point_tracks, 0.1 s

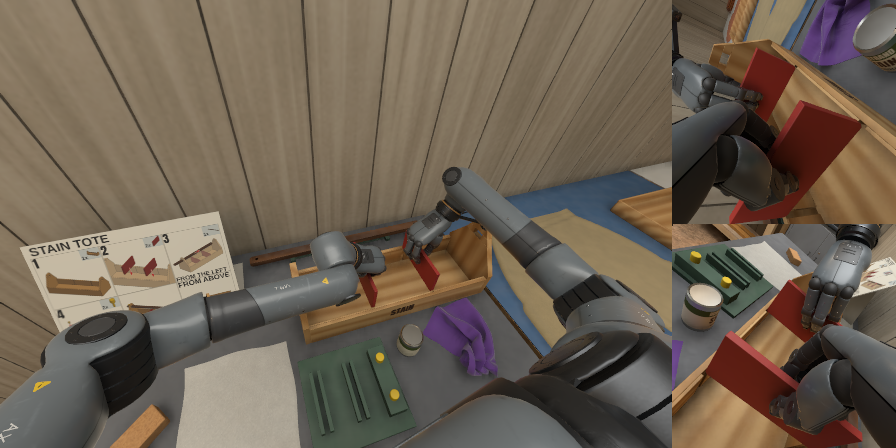R 234 92 758, 1 73 68, -94 24 -25, 2, tips 16 37 123, 24 57 124, 6 56 124, -14 43 56. L 74 129 724, -12 38 92, -97 16 -19, 2, tips 17 -37 123, 24 -56 124, 6 -56 125, -14 -42 57. Base. Head -25 44. Camera 720, 0 -72 -69
0: (428.9, 224.4, 0.677)
1: (422.5, 254.8, 0.761)
2: (415.6, 256.9, 0.755)
3: (0.016, 0.037, 0.123)
4: (0.024, 0.057, 0.124)
5: (0.006, 0.056, 0.124)
6: (-0.014, 0.043, 0.056)
10: (373.8, 259.9, 0.614)
11: (358.7, 272.3, 0.722)
12: (366.7, 270.7, 0.726)
13: (0.017, -0.037, 0.123)
14: (0.024, -0.056, 0.124)
15: (0.006, -0.056, 0.125)
16: (-0.014, -0.042, 0.057)
base: (0.000, 0.000, 0.000)
head: (-0.437, 0.768)

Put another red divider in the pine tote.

0: (429.8, 225.6, 0.680)
1: (422.9, 255.8, 0.764)
2: (416.8, 257.7, 0.759)
3: (0.021, 0.070, 0.107)
4: (0.022, 0.038, 0.115)
5: (0.006, 0.035, 0.111)
6: (-0.013, 0.042, 0.057)
10: (372.4, 261.7, 0.615)
11: (358.0, 273.7, 0.724)
12: (365.1, 272.2, 0.727)
13: (0.023, -0.072, 0.105)
14: (0.022, -0.036, 0.115)
15: (0.006, -0.038, 0.115)
16: (-0.013, -0.042, 0.057)
